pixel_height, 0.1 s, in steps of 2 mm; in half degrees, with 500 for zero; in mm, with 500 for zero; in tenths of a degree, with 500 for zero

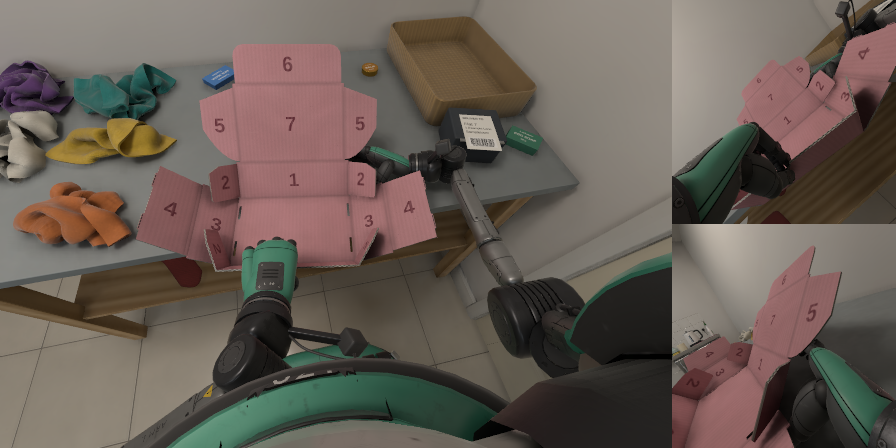R 40 479 386, -78 39 -48, -58 -18 80, 96, tips 15 -36 106, 21 130 107, 5 131 108, -13 131 104, -31 125 83. L -75 447 179, -9 92 38, 1 39 -92, 0, tips 15 -35 124, 21 -48 125, 4 -48 122, -12 -47 120, -28 -49 109. Base. Camera 1285, 2 86 50, 100 -2 0

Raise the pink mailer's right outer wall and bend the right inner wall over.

R349179404500500500500t500500500i500499500r500501500l500500500 L286263418509500500500t504476490i498515493m500504497r501503498l500499500
